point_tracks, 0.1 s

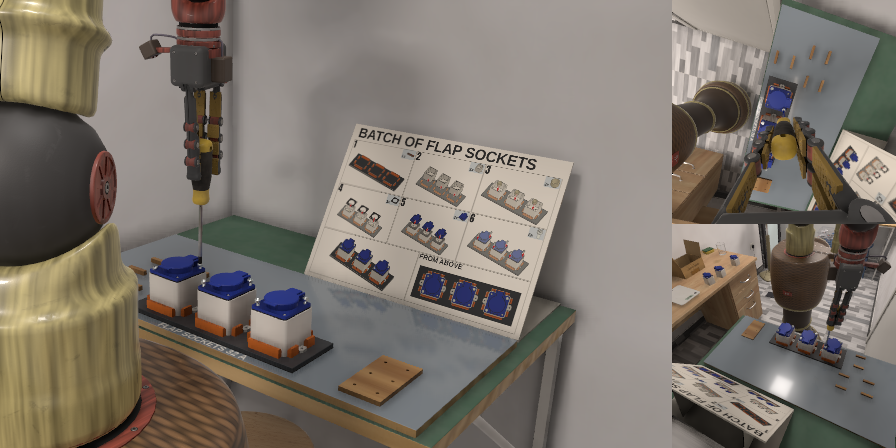R -207 -92 1222, -4 95 31, 27 -29 92, 31. Camera 559, 5 -95 -31
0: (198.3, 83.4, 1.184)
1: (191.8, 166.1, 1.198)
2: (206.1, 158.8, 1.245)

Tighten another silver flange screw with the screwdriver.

0: (198.4, 85.4, 1.184)
1: (187.6, 166.3, 1.207)
2: (209.9, 162.4, 1.236)
